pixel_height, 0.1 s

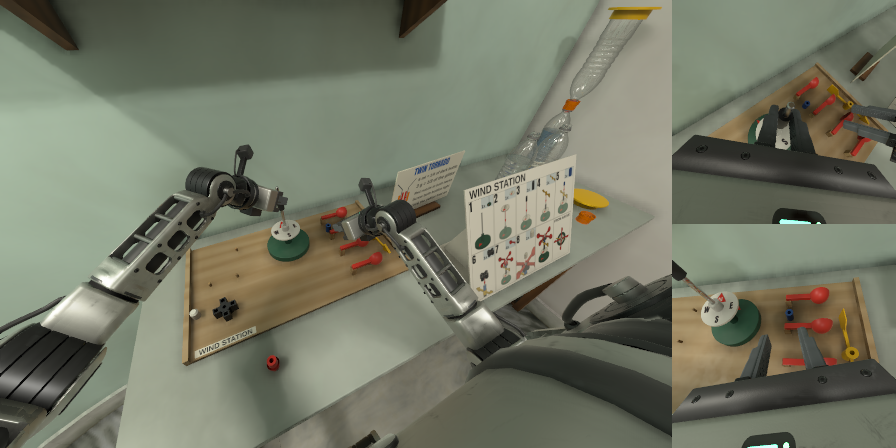R 22 426 458, -45 64 62, 81 0 59, 39. L -149 354 474, 32 65 69, 91 0 -42, 17. Base. Head -26 43. Camera 546, 0 68 73, 100 0 0

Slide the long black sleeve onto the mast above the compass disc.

R343223121 L280209155500500500483 B500500500
